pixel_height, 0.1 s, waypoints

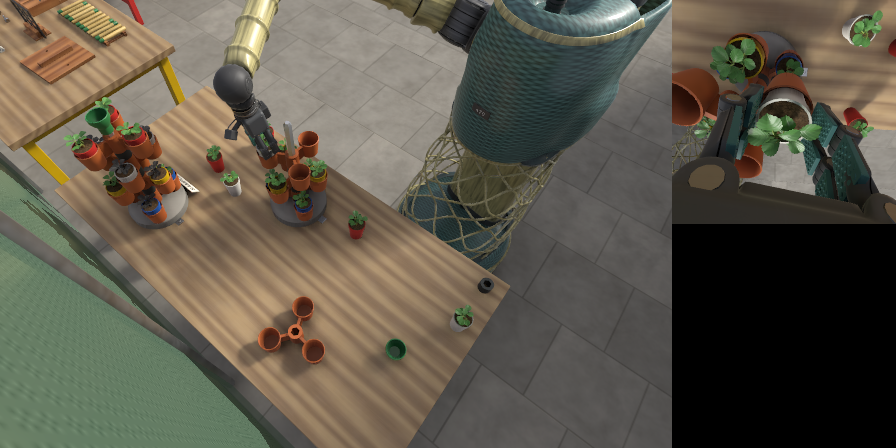R -202 840 752, 15 98 10, -59 0 81, 52. Base. Camera 1129, 0 86 50, 100 0 0

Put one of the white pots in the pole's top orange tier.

R264145282499500500499
